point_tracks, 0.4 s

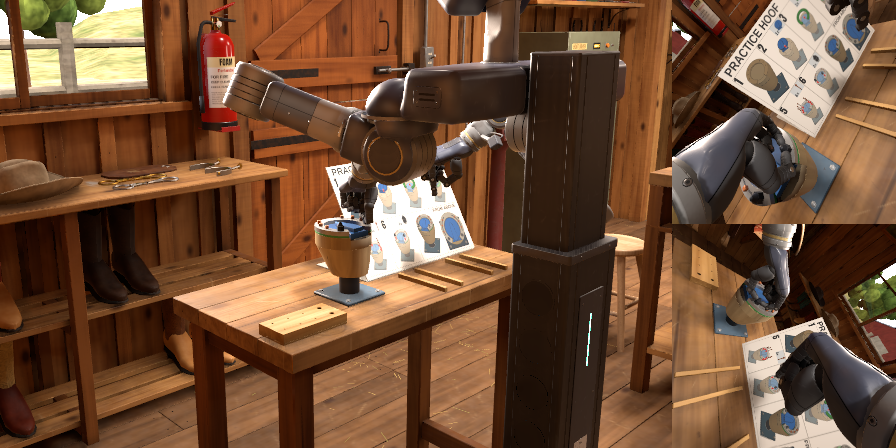R 241 -80 1798, -16 89 42, -99 -14 -10, 0, tips 21 44 80, 17 48 125, 7 44 74, -10 40 66, -22 39 60. L 66 0 1704, 1 97 25, 21 24 -95, 3, tips 19 -33 107, 18 -58 107, 7 -44 66, -10 -40 59, -21 -40 54. Base. Camera 1394, -1 -97 -25
0: (445.7, 143.5, 1.747)
1: (438.4, 190.5, 1.799)
2: (430.4, 189.3, 1.797)
3: (0.021, 0.044, 0.080)
4: (0.017, 0.048, 0.125)
5: (0.007, 0.044, 0.074)
6: (-0.010, 0.040, 0.066)
7: (-0.022, 0.039, 0.060)
10: (364.1, 171.2, 1.674)
11: (365.2, 224.0, 1.693)
12: (362.8, 221.7, 1.715)
13: (0.019, -0.033, 0.107)
14: (0.018, -0.058, 0.107)
15: (0.007, -0.044, 0.066)
16: (-0.010, -0.040, 0.059)
17: (-0.021, -0.040, 0.054)
base: (0.000, 0.000, 0.000)

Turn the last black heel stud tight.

0: (445.7, 143.6, 1.747)
1: (438.5, 190.6, 1.799)
2: (430.5, 189.4, 1.797)
7: (-0.022, 0.039, 0.059)
10: (364.4, 171.4, 1.677)
11: (363.1, 224.0, 1.697)
12: (365.5, 221.9, 1.715)
13: (0.018, -0.043, 0.101)
14: (0.020, -0.050, 0.103)
15: (0.007, -0.044, 0.063)
16: (-0.010, -0.041, 0.057)
17: (-0.021, -0.041, 0.051)
